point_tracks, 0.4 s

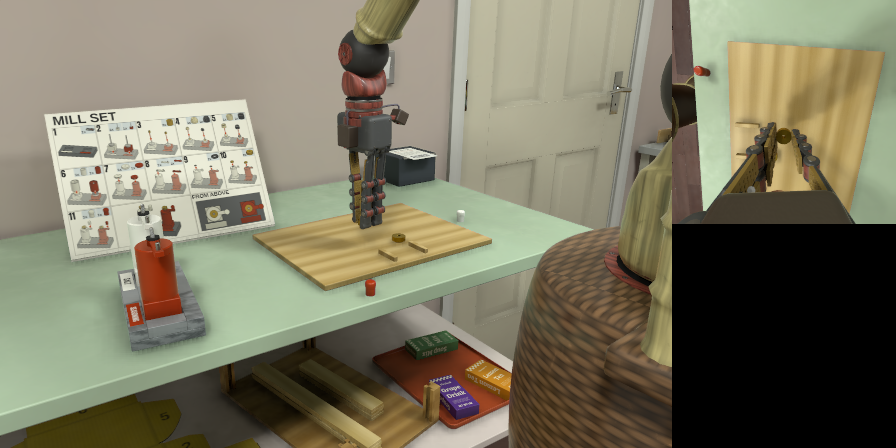R 51 -19 1021, 2 94 33, -62 -25 75, 23. Camera 1253, -2 -94 -33
0: (363.1, 146.6, 0.982)
1: (371.2, 215.3, 1.005)
2: (355.8, 209.8, 1.037)

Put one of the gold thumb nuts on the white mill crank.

0: (338.4, 106.2, 0.937)
1: (349.7, 178.3, 0.965)
2: (330.3, 175.4, 0.987)
